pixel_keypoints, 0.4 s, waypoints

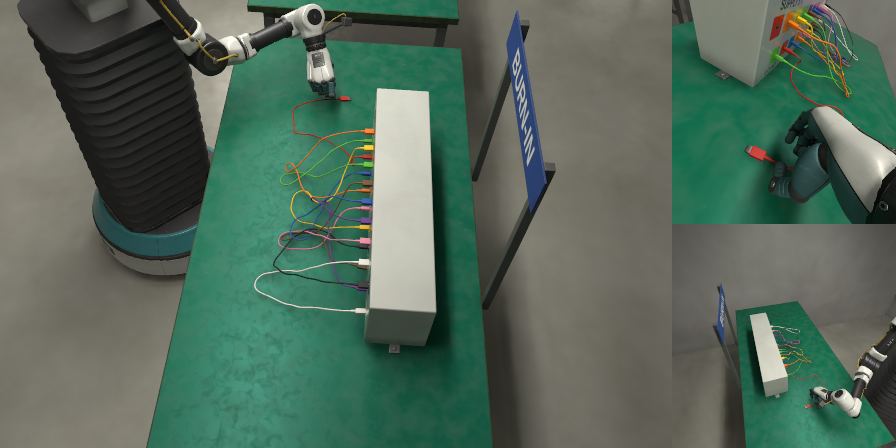R -6 -388 1874, 26 55 80, 4 82 -57, 16, tips 17 25 107, 17 69 108, 7 44 74, -10 40 66, -21 39 60. Base. Camera 1344, 3 -57 -82

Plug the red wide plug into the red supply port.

R495272518506310517506322517t500500500i501500500m500500500r500500500l500500500 B500500500
